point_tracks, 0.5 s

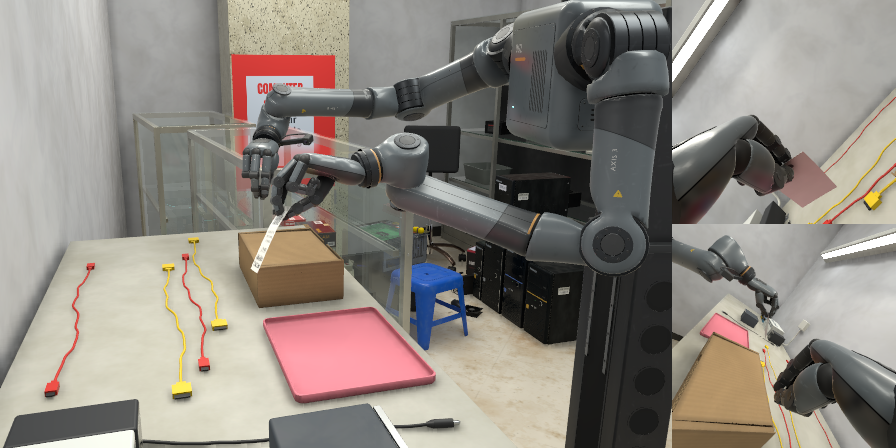R -157 -70 1293, -6 98 -19, -13 -19 -97, 0, tips 16 41 123, 24 52 125, 6 50 124, -13 41 61. L -84 -23 964, -61 78 -15, 74 62 26, 0, tips 17 -40 122, 24 -52 124, 6 -53 124, -13 -42 57. Base. Camera 419, 0 -97 -25
0: (266.0, 136.9, 1.315)
1: (262.7, 191.6, 1.303)
2: (260.4, 189.3, 1.283)
3: (0.016, 0.041, 0.123)
4: (0.024, 0.052, 0.125)
5: (0.006, 0.050, 0.124)
6: (-0.013, 0.041, 0.061)
10: (328.3, 151.1, 0.982)
11: (287.3, 212.5, 0.967)
12: (277.8, 204.6, 0.961)
13: (0.017, -0.040, 0.122)
14: (0.024, -0.052, 0.124)
15: (0.006, -0.053, 0.124)
16: (-0.013, -0.042, 0.057)
base: (0.000, 0.000, 0.000)

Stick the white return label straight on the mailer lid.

0: (266.1, 136.9, 1.316)
1: (262.8, 191.6, 1.303)
2: (260.4, 189.3, 1.283)
3: (0.017, 0.045, 0.122)
4: (0.024, 0.049, 0.124)
5: (0.006, 0.049, 0.124)
10: (339.2, 151.2, 1.114)
11: (294.6, 198.9, 1.105)
12: (287.6, 190.9, 1.098)
13: (0.018, -0.050, 0.119)
14: (0.023, -0.045, 0.122)
15: (0.006, -0.049, 0.121)
16: (-0.013, -0.041, 0.057)
